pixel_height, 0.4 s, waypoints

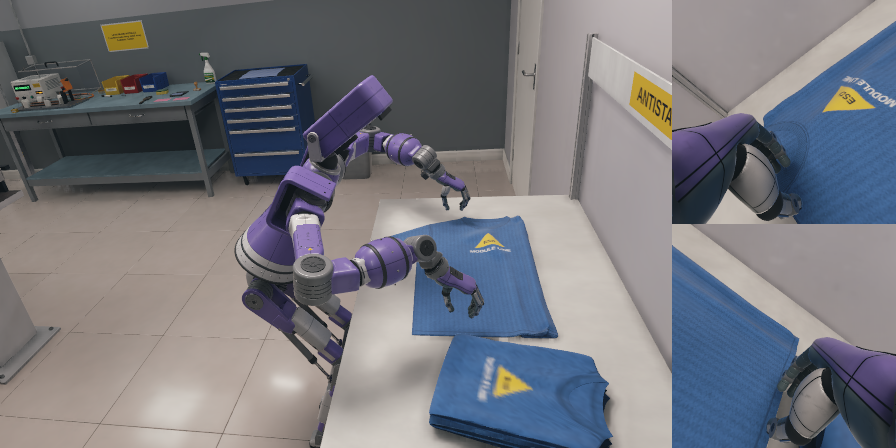R 240 861 1090, 0 100 0, 98 0 -19, 34, tips 15 22 124, 21 71 126, 4 71 125, -12 72 122. L 347 860 1689, 1 100 0, -98 0 19, 35, tips 15 -22 124, 21 -71 125, 4 -72 125, -13 -72 121. Base. Camera 939, -5 46 89, 99 11 0

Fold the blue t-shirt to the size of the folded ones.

R449315050500500500501t500500500m500500500r500500500 L446213050500500501499t500500500i500499500m500500500r500500500 B500500500
